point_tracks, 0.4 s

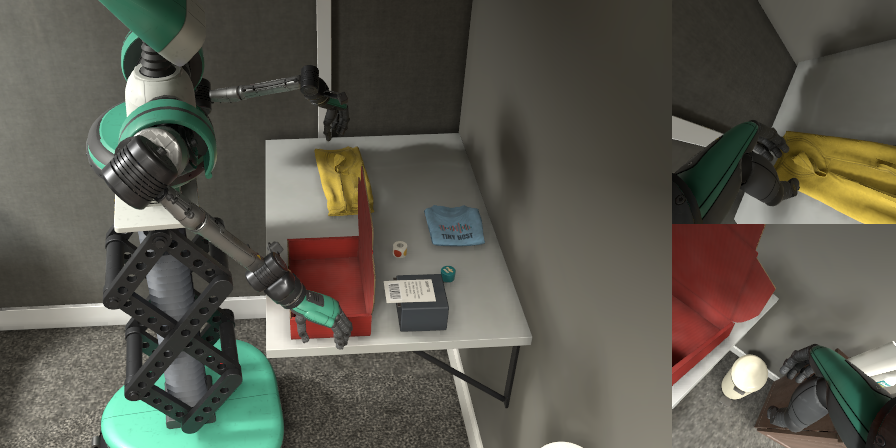R -30 230 1706, 0 79 61, 100 -5 8, 50, tips 15 14 125, 21 79 125, 4 79 125, -13 80 121, -28 82 109. L -3 -262 2389, -5 82 56, -62 42 -66, 40, tips 15 -19 124, 21 -74 126, 4 -74 126, -12 -75 121, -28 -77 109. Base. Camera 1381, 0 -79 -61
0: (320.2, 291.6, 1.633)
1: (303.7, 336.0, 1.703)
2: (337.5, 333.8, 1.709)
3: (0.015, 0.014, 0.125)
4: (0.021, 0.079, 0.125)
5: (0.004, 0.079, 0.125)
6: (-0.013, 0.080, 0.121)
7: (-0.028, 0.082, 0.109)
10: (335.9, 94.1, 2.322)
11: (327.4, 135.8, 2.369)
12: (340.3, 128.5, 2.409)
13: (0.015, -0.019, 0.124)
14: (0.021, -0.074, 0.126)
15: (0.004, -0.074, 0.126)
16: (-0.012, -0.075, 0.121)
17: (-0.028, -0.077, 0.109)
base: (0.000, 0.000, 0.000)

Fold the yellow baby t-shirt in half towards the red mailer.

0: (320.1, 291.7, 1.633)
1: (303.5, 336.0, 1.703)
2: (337.6, 333.8, 1.709)
5: (0.005, 0.079, 0.125)
7: (-0.028, 0.082, 0.110)
10: (336.5, 95.2, 2.351)
11: (331.6, 137.0, 2.398)
12: (339.8, 127.7, 2.444)
14: (0.021, -0.075, 0.126)
16: (-0.013, -0.075, 0.121)
